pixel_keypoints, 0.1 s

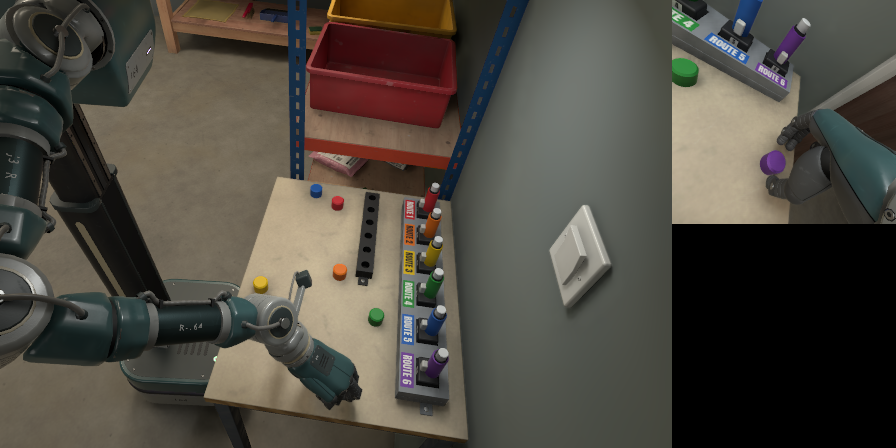R -13 287 747, -7 66 75, 94 29 -17, 43, tips 15 17 124, 23 75 125, 6 76 125, -10 40 66, -21 39 59. Base. Camera 786, 7 -66 -75

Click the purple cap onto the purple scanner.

R495700517478732514505748516t500504500i500495500m500495500r500500500l500500500
